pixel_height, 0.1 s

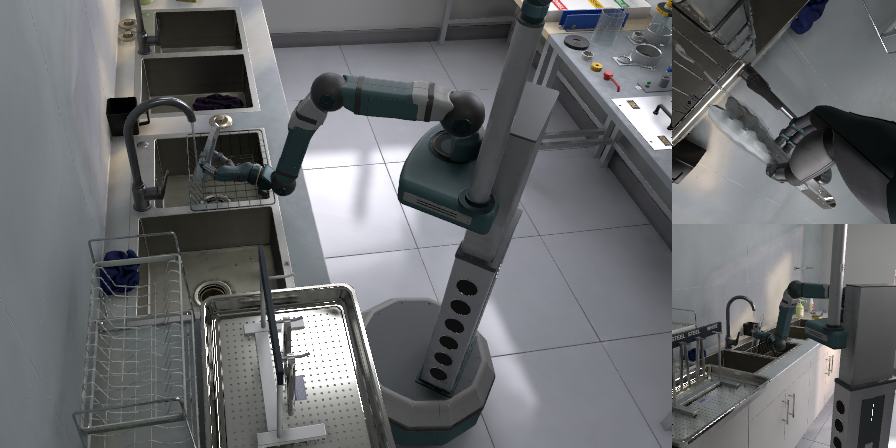R -296 1238 1487, -69 -13 72, -70 -16 -70, 26, tips 15 26 125, 24 68 125, 6 65 126. Base. Camera 1376, 5 71 70, 100 -7 0

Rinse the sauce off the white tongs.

R208156137500500500485t500503500i500500500m500497499 B500500500
